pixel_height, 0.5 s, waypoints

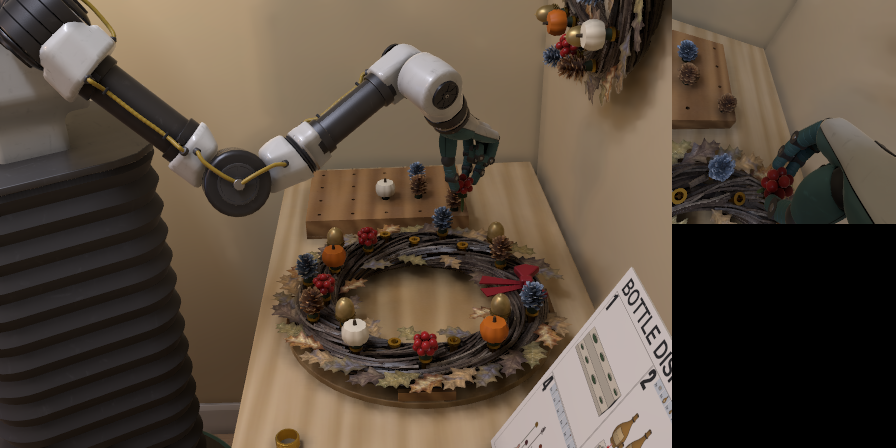R 174 574 1197, 0 100 0, 67 0 74, 26, tips 15 27 124, 24 67 125, 5 67 125, -10 42 56, -22 41 51. Base. Camera 721, -3 47 88, 100 6 0

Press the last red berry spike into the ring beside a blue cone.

R463180145500500500485t503533487i498483495m500483493r500500500l501499501 B500500500
